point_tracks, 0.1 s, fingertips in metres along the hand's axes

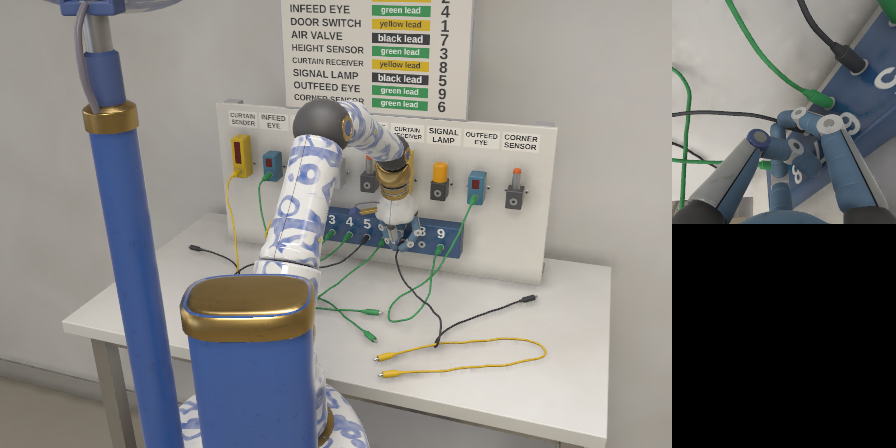R 143 52 1557, 11 79 60, 36 -59 72, 14, tips 0 28 99, 8 -4 140, -8 -4 140. Base. Camera 781, -2 -91 -41
0: (394.8, 203.0, 1.485)
1: (395.7, 250.5, 1.545)
2: (400.1, 241.2, 1.570)
3 thumb: (0.000, 0.028, 0.099)
4 index: (0.008, -0.004, 0.140)
5 middle: (-0.008, -0.004, 0.140)
base: (0.000, 0.000, 0.000)

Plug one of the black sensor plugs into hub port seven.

0: (394.7, 202.4, 1.486)
1: (397.5, 246.0, 1.556)
2: (400.1, 240.1, 1.570)
3 thumb: (0.000, 0.028, 0.101)
4 index: (-0.007, -0.001, 0.133)
5 middle: (0.006, -0.001, 0.133)
